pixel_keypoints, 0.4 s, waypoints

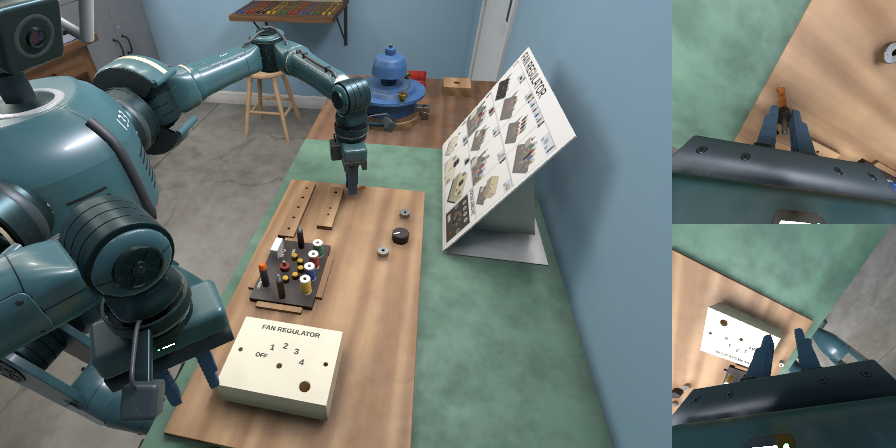R -157 174 429, 2 76 65, -88 33 -35, 30. L 36 -87 890, 3 77 64, 13 63 -76, 17. Base. Camera 548, -3 -76 -65

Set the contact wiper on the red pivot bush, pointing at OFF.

R321637500 L501352416505437425501426421 B500500500
